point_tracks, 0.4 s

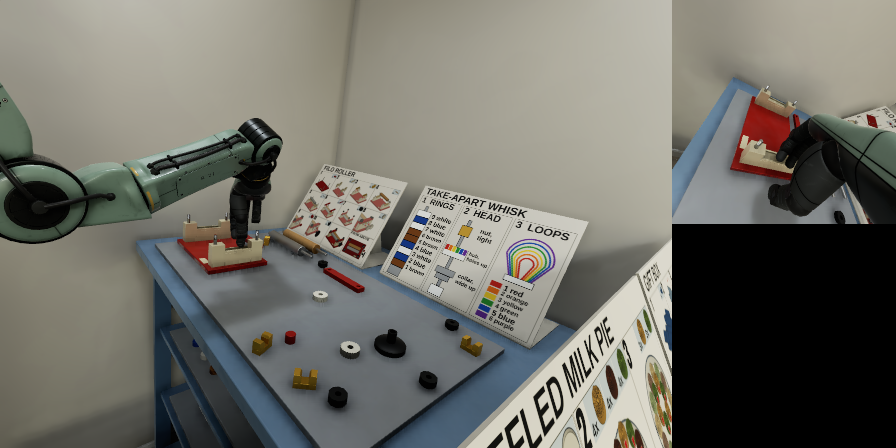R -231 28 800, -12 96 26, -31 -29 91, 36, tips 19 28 148, 30 83 150, 8 84 150, -13 49 79. Base. Camera 370, 13 -96 -25
0: (241.4, 185.5, 0.769)
1: (239.6, 238.7, 0.775)
2: (238.5, 231.3, 0.826)
3: (0.019, 0.028, 0.148)
4: (0.030, 0.083, 0.150)
5: (0.008, 0.084, 0.150)
6: (-0.013, 0.049, 0.079)
base: (0.000, 0.000, 0.000)

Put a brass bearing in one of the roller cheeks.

0: (246.1, 195.7, 0.707)
1: (236.7, 252.8, 0.711)
2: (249.5, 245.3, 0.764)
